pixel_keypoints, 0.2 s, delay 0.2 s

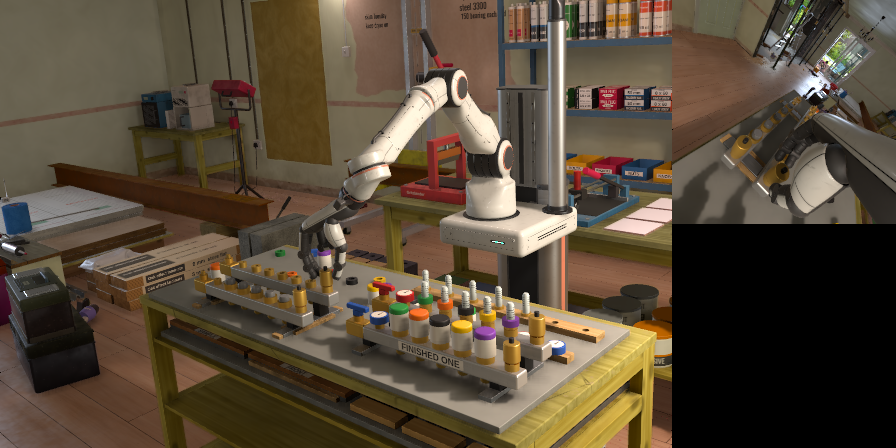R -26 116 1826, 8 96 27, -83 -8 54, 37, tips 20 37 176, 34 95 179, 9 95 178, -14 59 87, -31 57 79. Base. Camera 742, -8 -96 -27

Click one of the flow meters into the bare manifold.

R485470495498542496481540494t502504500i499496499m500497500r500499507l500498506 B500500500
